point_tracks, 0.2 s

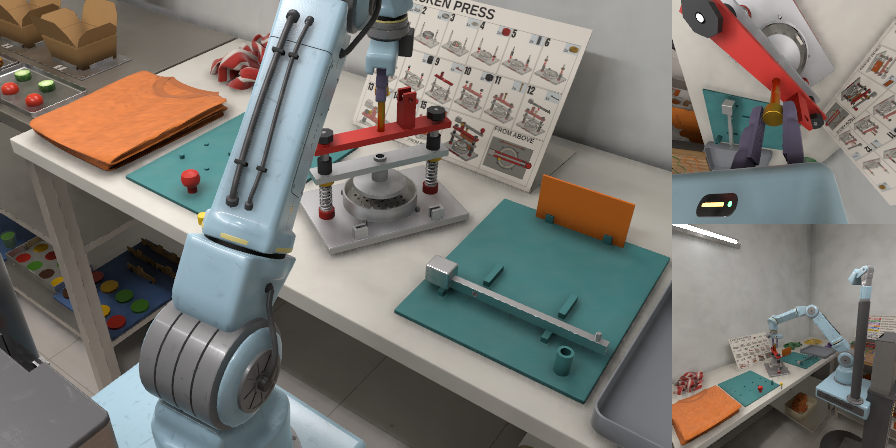R 74 -219 1136, -1 79 61, 15 -60 79, 21. Base. Camera 1580, -2 -81 -59
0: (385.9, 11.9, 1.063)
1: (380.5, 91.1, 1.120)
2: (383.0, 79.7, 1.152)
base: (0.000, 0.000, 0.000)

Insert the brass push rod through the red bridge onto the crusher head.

0: (385.5, 28.8, 1.078)
1: (380.8, 103.0, 1.143)
2: (382.0, 97.3, 1.159)
